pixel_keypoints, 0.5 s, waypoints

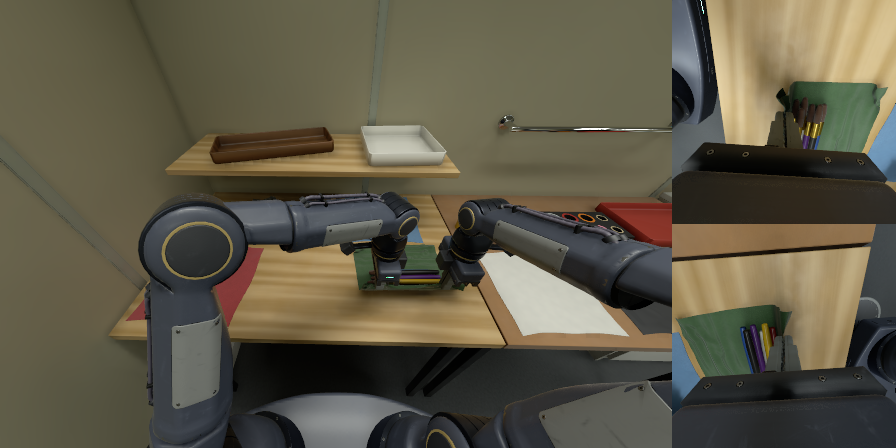R 279 152 571, 0 74 67, 0 67 -74, 2. L 109 149 565, 0 75 67, 0 -67 75, 2. Base. Head 0 42. Camera 549, 0 -74 -67

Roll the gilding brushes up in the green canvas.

R624534513604573516608588506 L549532513540571517543586507 B500500500 E500500
